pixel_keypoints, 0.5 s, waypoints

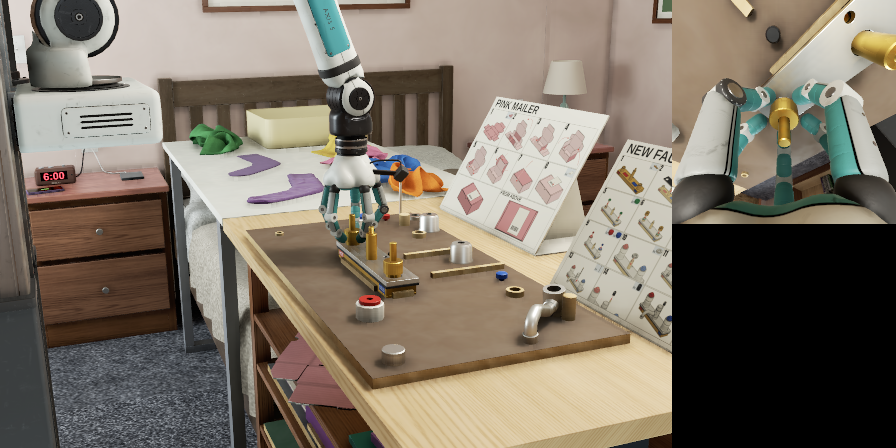R 31 15 1443, 2 97 26, -98 7 -17, 41, tips 0 -28 146, 27 -9 146, 17 23 146, -17 23 147, -27 -9 146. Base. Camera 457, -2 -97 -26

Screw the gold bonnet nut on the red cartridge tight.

R514417500524511494507510506t500509500i492503500m495493500r506491500l507502501 B500500500
